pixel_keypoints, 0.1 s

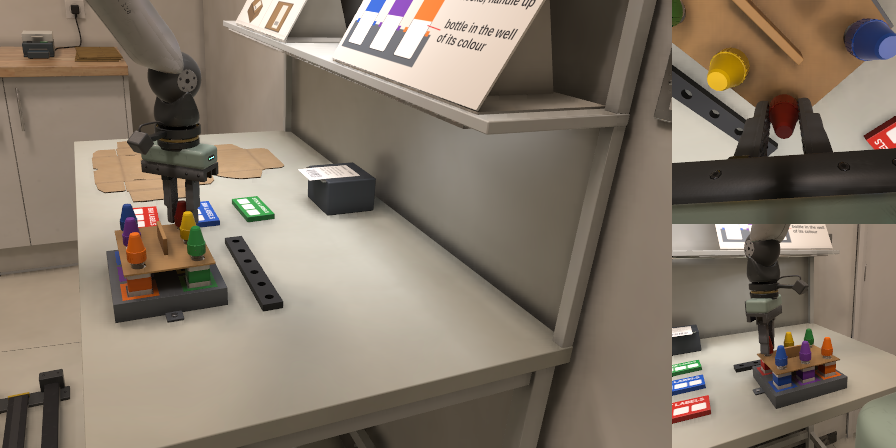R -250 -13 960, -5 92 39, -95 -16 27, 25. Base. Camera 465, 5 -92 -39

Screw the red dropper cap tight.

R343380500357490500337483500
